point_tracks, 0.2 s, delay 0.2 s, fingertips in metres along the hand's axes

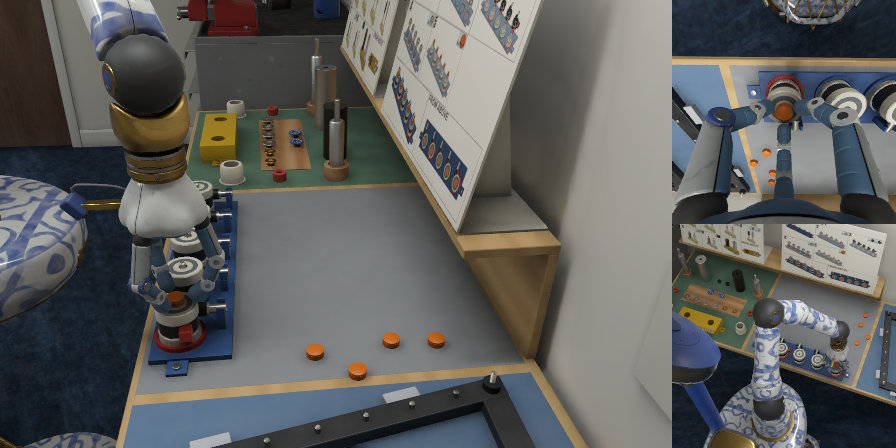R -187 77 682, -2 88 48, 38 -44 82, 28, tips 0 -22 146, 19 11 146, -19 11 146. Base. Camera 479, 1 -87 -49
0: (160.8, 196.8, 0.624)
1: (160.8, 300.9, 0.662)
2: (185.8, 278.9, 0.701)
3 thumb: (0.000, -0.022, 0.146)
4 index: (0.019, 0.011, 0.146)
5 middle: (-0.019, 0.011, 0.146)
base: (0.000, 0.000, 0.000)

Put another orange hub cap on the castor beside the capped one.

0: (190.4, 184.8, 0.613)
1: (188.6, 291.5, 0.651)
2: (212.6, 269.5, 0.690)
3 thumb: (0.000, -0.021, 0.147)
